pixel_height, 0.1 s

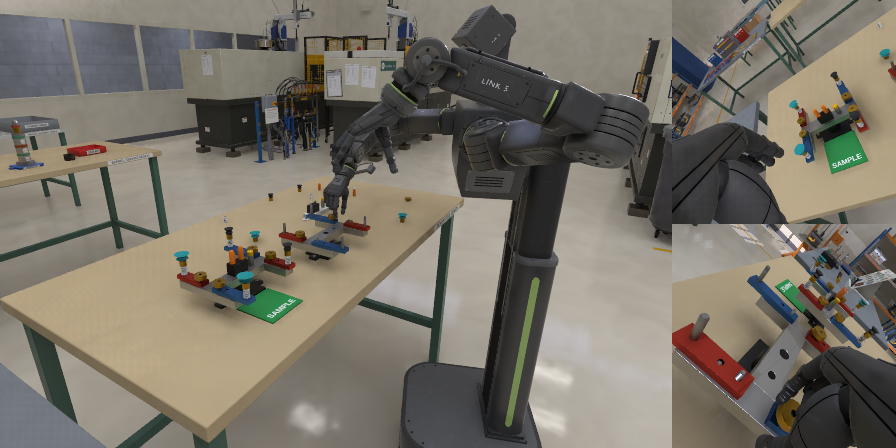R 9 433 1227, 0 100 0, -52 0 -86, 17, tips 14 19 105, 15 61 105, 5 36 63, -8 34 55, -18 33 50. L 54 171 735, 0 100 0, 98 0 -20, 81, tips 13 10 103, 18 -89 104, 3 -89 105, -11 -90 102, -24 -88 86. Base. Camera 521, 0 36 93, 100 0 0

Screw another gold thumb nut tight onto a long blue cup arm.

R332213088501501500501t499499500i498499500m500500500r500500500l500500500 L365166350500500500500 B500500500
